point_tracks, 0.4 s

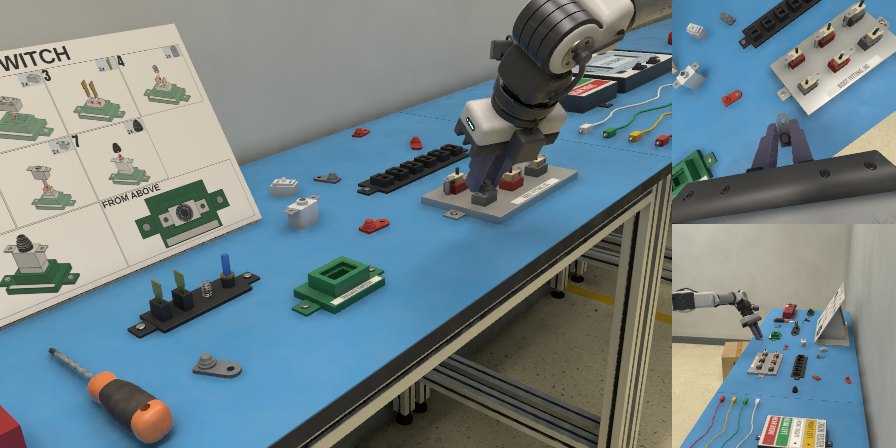R 183 -56 858, -15 60 79, 93 -19 32, 17. Base. Camera 379, -6 -92 -40
0: (517.3, 106.9, 0.763)
1: (469.8, 180.1, 0.852)
2: (495.4, 175.0, 0.864)
base: (0.000, 0.000, 0.000)

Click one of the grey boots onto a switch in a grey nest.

0: (516.1, 88.3, 0.842)
1: (496.8, 152.3, 0.943)
2: (524.0, 152.5, 0.936)
